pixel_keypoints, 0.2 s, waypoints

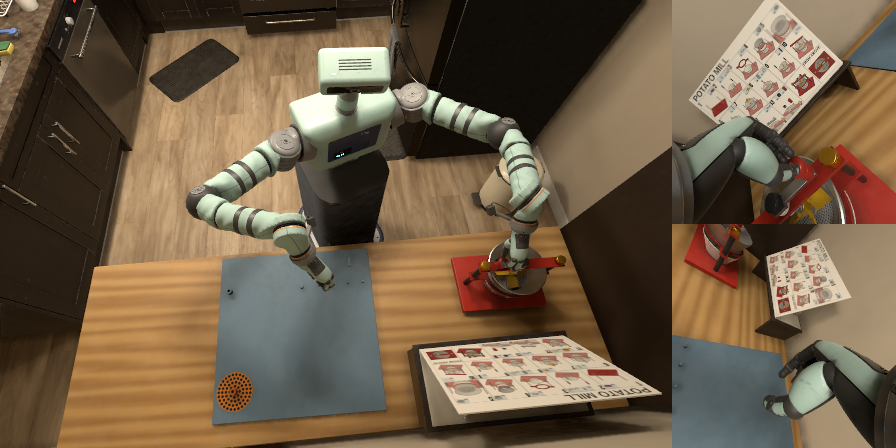R -43 153 946, -11 49 86, 76 60 -25, 18, tips 13 18 104, 13 60 105, 5 37 62. L 472 99 994, 1 43 90, -7 -90 43, 8, tips 13 -29 104, 17 -51 105, 4 -50 105. Base. Camera 1207, -1 -43 -90

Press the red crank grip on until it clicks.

R486558500t500500500i500499500m500500500 L685528508663543509666562506t500501500i500499500m500500500 B500500500
